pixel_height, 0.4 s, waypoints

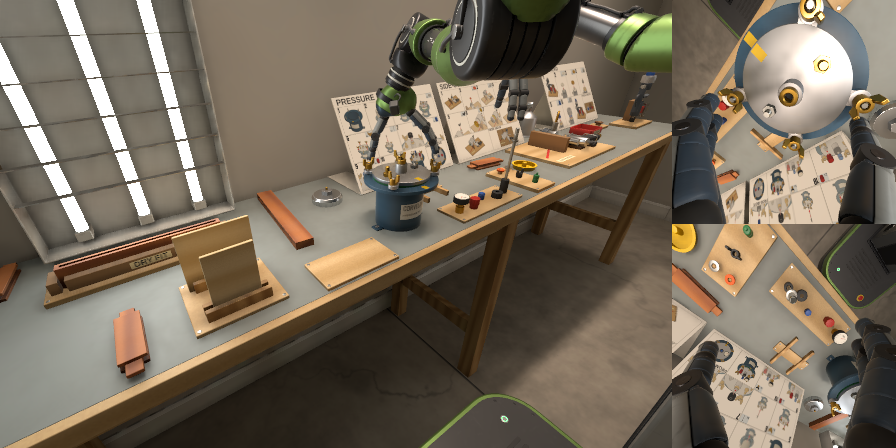R 446 186 903, 0 100 0, -15 0 -99, 126, tips 0 -80 142, 12 79 144, -12 79 144. L 153 246 767, 20 98 -6, -94 21 28, 126, tips 0 80 143, 12 -74 147, -12 -74 146. Base. Camera 428, -2 50 87, 100 4 0

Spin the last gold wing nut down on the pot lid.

R506108242t500499500i500500500m500500500 L402154181500500500500t500492503i500500499m500501501 B500500500
